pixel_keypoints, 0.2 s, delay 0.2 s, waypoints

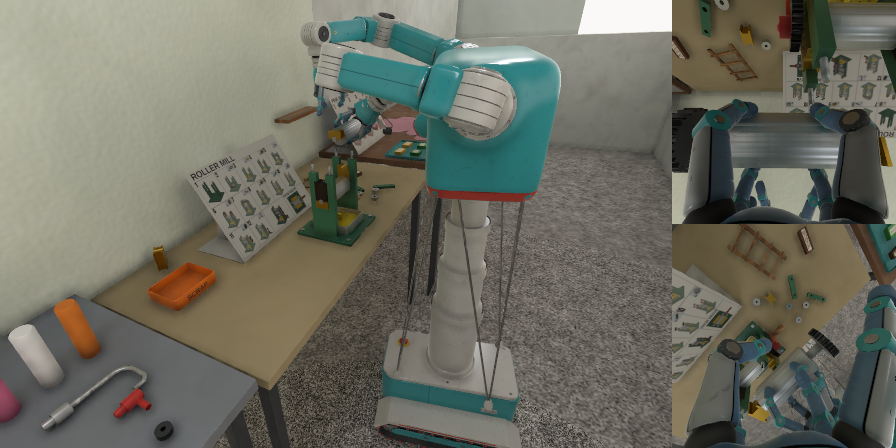R -13 -400 1207, 22 76 61, 88 11 -47, 41, tips 0 -27 123, 96 0 108, 0 27 123, -92 0 112. L 39 -303 1181, -61 46 65, 13 87 -48, 73, tips 0 44 123, 45 0 123, 0 -42 123, -43 0 123. Base. Camera 619, -6 -87 -49

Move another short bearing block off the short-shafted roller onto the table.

R475271421475331429495330423t500500500i501500500m500499500r496500496 L535322497513372501510345495t501479496i464501488m510532489r525501494 B500500500
